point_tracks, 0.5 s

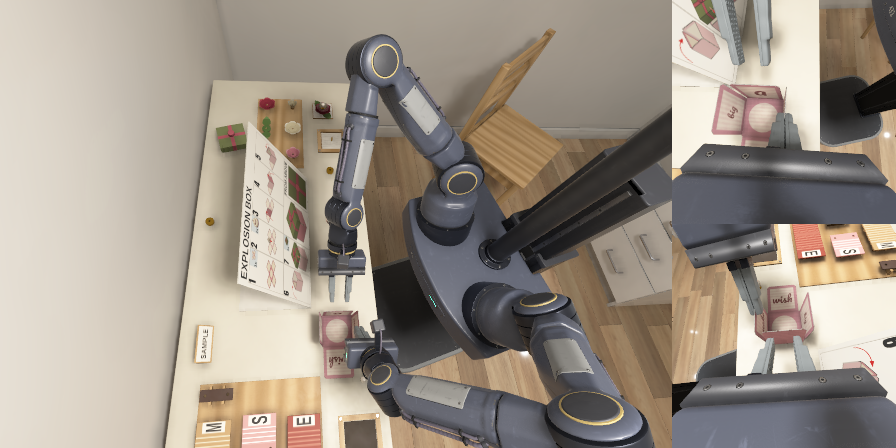R 9 181 834, -4 93 37, -99 0 -10, 26. L 58 268 826, -19 -16 97, 98 5 20, 0. Base. Camera 923, 9 -44 -89
0: (340.7, 252.3, 0.789)
1: (347.7, 295.0, 0.836)
2: (329.3, 295.3, 0.831)
10: (372.7, 357.6, 0.709)
11: (362.1, 330.8, 0.828)
12: (354.4, 331.0, 0.824)
base: (0.000, 0.000, 0.000)

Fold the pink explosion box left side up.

0: (340.7, 252.3, 0.789)
1: (347.7, 295.0, 0.836)
2: (329.3, 295.4, 0.831)
10: (373.0, 357.9, 0.708)
11: (367.0, 330.9, 0.829)
12: (349.9, 331.3, 0.820)
